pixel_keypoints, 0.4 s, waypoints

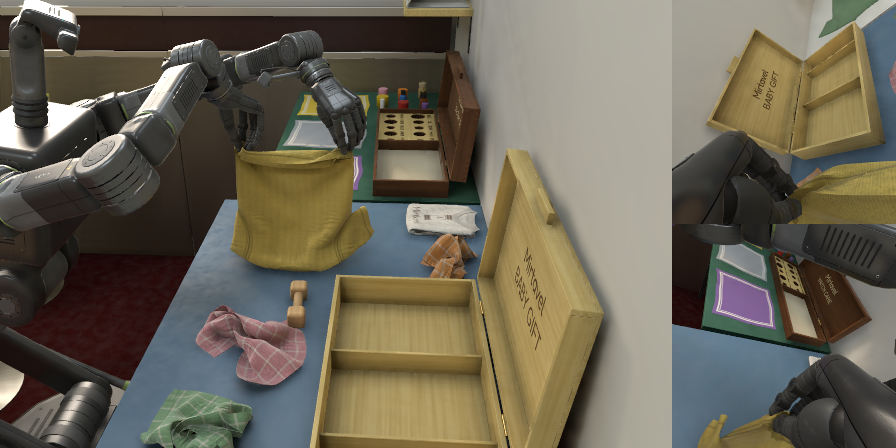R -200 -164 1356, 1 89 46, 61 -37 70, 0, tips 13 46 124, 23 56 127, 1 52 127, -12 47 122, -27 49 109. L 18 -159 1339, 29 85 43, -44 -28 85, 0, tips 17 -36 125, 21 -51 126, 5 -49 126, -12 -47 122, -27 -49 109. Base. Camera 1561, -1 -88 -47

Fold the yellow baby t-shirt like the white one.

R392265469391357463401352467t506530484i497479491m504487493r500500500l500500500 L480274466501357465506358465t503466484i498519491m500511494r500500500l500500500 B500500500
